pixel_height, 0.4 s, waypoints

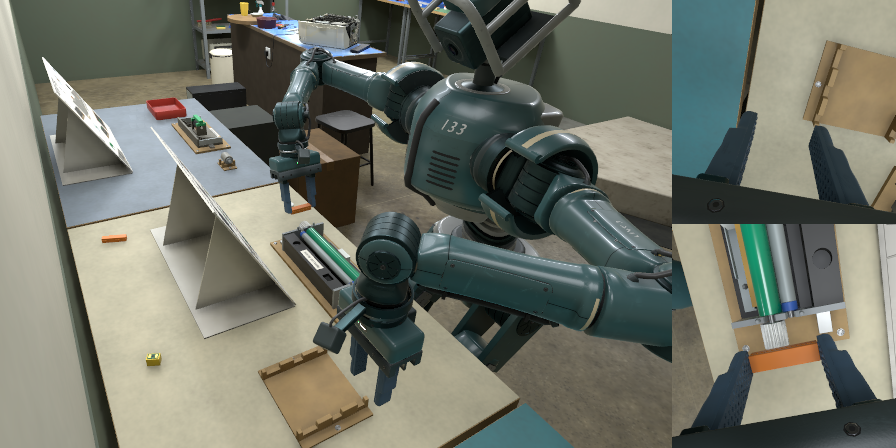R -57 553 972, 13 97 -19, -83 1 -55, 53. L 70 489 411, -1 100 0, -52 -1 85, 44. Base. Camera 657, 3 53 85, 100 -5 0

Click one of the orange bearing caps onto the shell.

R305214090499504500490 L369379168 B500500500
